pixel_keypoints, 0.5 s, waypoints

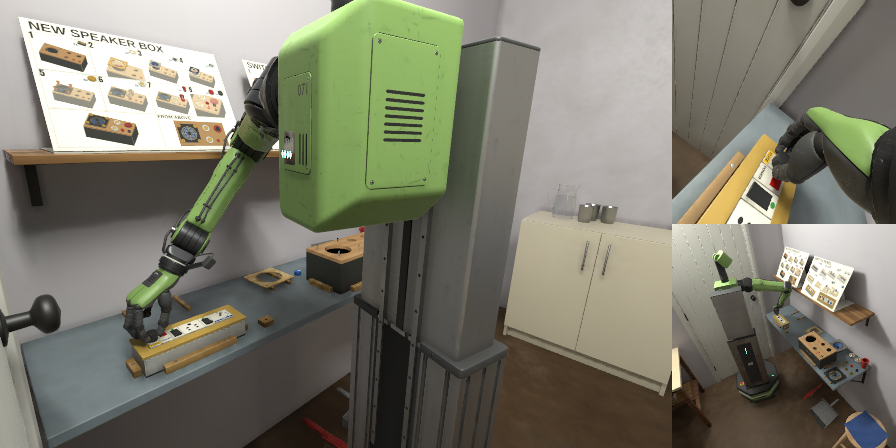R -408 241 763, -7 97 22, -62 13 -77, 16, tips 15 30 125, 24 62 126, 6 62 126, -10 41 66. Base. Camera 1271, 3 -97 -25

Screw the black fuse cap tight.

R311586497321660487311663512t501515495i499492497m500496497r500500495 B500500500
